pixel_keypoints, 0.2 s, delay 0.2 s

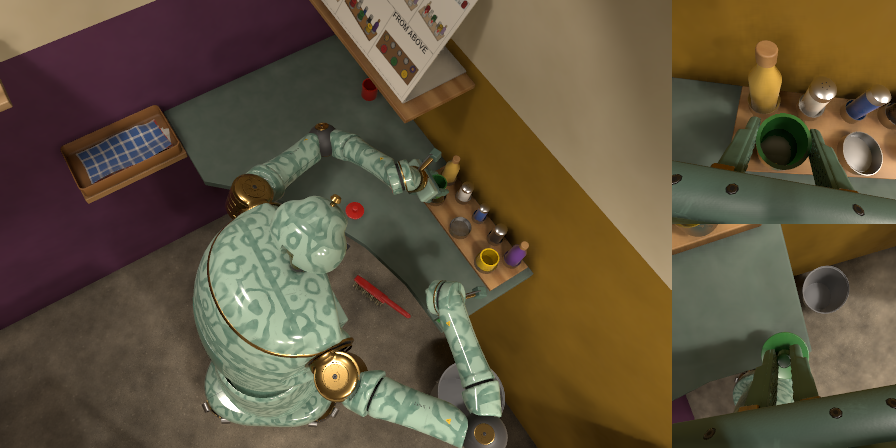R 281 226 1432, 18 29 94, 49 80 -34, 15. L 287 -113 1554, 61 2 79, 42 84 -34, 51. Base. Camera 1451, 3 -41 -91

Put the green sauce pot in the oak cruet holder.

R608618500606624498609634502 L595462489621482489612454488 B500500500
